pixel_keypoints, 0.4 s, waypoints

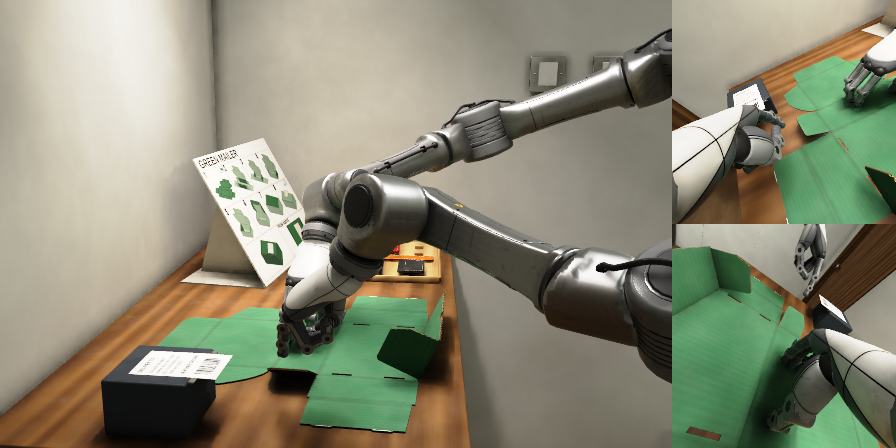R -34 178 1241, -1 98 21, -32 20 -92, 79, tips 11 4 134, 25 98 136, 6 99 135, -11 100 131. L -7 169 969, 21 88 43, 97 -13 -20, 0, tips 27 -87 102, 31 -119 131, 6 -42 76, -10 -40 64. Base. Camera 463, -1 -98 -22

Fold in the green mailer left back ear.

R480561503490649501471678505t500501500i500499500m500499500r500499500 L472632498502726518487728518t500502500i500500500m501500497r500500500 B500500500
